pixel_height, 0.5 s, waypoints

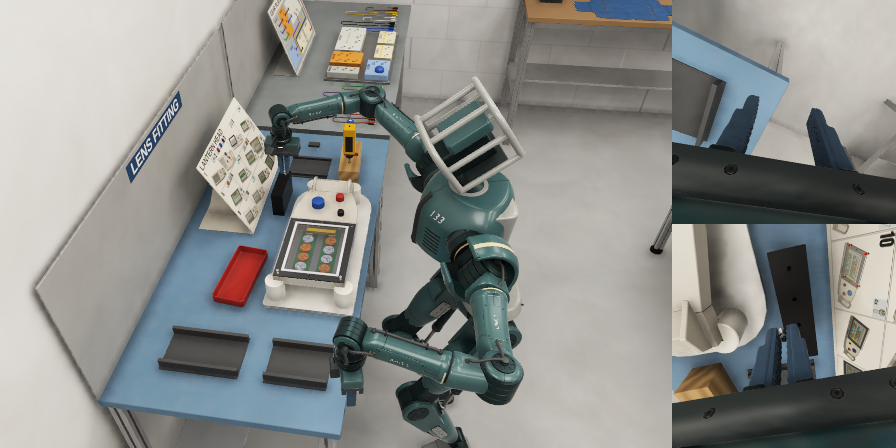R -198 1216 1586, 0 100 0, -99 0 13, 8. L 7 1189 727, -1 100 1, 8 1 -100, 50. Base. Camera 1364, -1 68 73, 100 2 0

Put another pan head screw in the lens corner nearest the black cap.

R320186178500502500493 L349389175
